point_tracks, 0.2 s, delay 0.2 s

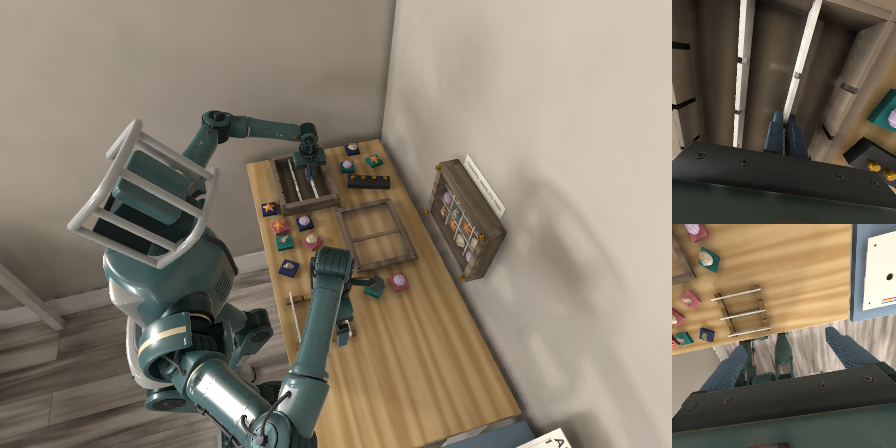R -4 203 935, 0 62 78, 28 75 -60, 110. L -95 -174 1602, 0 62 79, 96 -21 17, 5. Base. Camera 1180, 0 -62 -78
0: (333.2, 288.1, 0.841)
1: (325.5, 290.3, 0.974)
2: (341.8, 342.7, 0.896)
10: (308.2, 152.8, 1.507)
11: (312.8, 176.0, 1.604)
12: (306.5, 177.2, 1.600)
base: (0.000, 0.000, 0.000)

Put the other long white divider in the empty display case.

0: (333.4, 288.0, 0.841)
1: (325.6, 290.3, 0.974)
2: (342.0, 342.7, 0.897)
10: (308.6, 154.4, 1.514)
11: (312.6, 177.6, 1.610)
12: (307.4, 178.6, 1.606)
